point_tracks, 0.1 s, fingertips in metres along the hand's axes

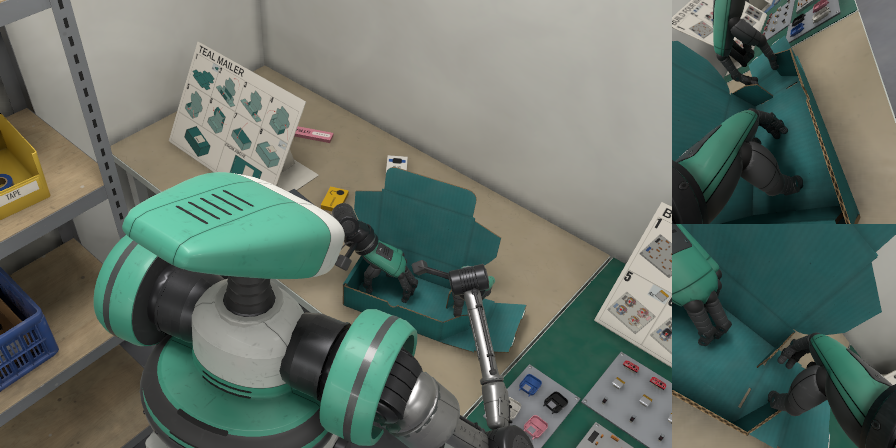R 276 175 1557, -1 72 70, 37 -64 67, 44, tips 16 17 124, 24 76 125, 6 76 125, -10 40 66, -21 39 59. L 118 157 1635, 0 71 70, -97 -16 17, 68, tips 15 -5 124, 24 -89 125, 6 -89 125, -10 -41 65, -21 -39 59. Base. Camera 1269, 0 -72 -70
0: (468.3, 265.7, 1.474)
1: (457.0, 313.2, 1.536)
2: (464.3, 292.3, 1.579)
3 thumb: (0.016, 0.017, 0.124)
4 index: (0.024, 0.076, 0.125)
5 middle: (0.006, 0.076, 0.125)
6 ring: (-0.010, 0.040, 0.066)
7 little: (-0.021, 0.039, 0.059)
10: (389.0, 255.4, 1.551)
11: (367.5, 287.5, 1.643)
12: (405.2, 294.4, 1.628)
13 thumb: (0.015, -0.005, 0.124)
14 index: (0.024, -0.089, 0.125)
15 middle: (0.006, -0.089, 0.125)
16 ring: (-0.010, -0.041, 0.065)
17 little: (-0.021, -0.039, 0.059)
base: (0.000, 0.000, 0.000)

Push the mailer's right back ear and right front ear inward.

0: (474.5, 260.3, 1.455)
1: (463.8, 309.0, 1.517)
2: (469.1, 287.2, 1.561)
3 thumb: (0.015, 0.017, 0.124)
10: (389.0, 255.8, 1.553)
11: (367.5, 287.8, 1.644)
12: (405.1, 294.6, 1.629)
14 index: (0.024, -0.088, 0.125)
15 middle: (0.006, -0.088, 0.125)
16 ring: (-0.010, -0.041, 0.064)
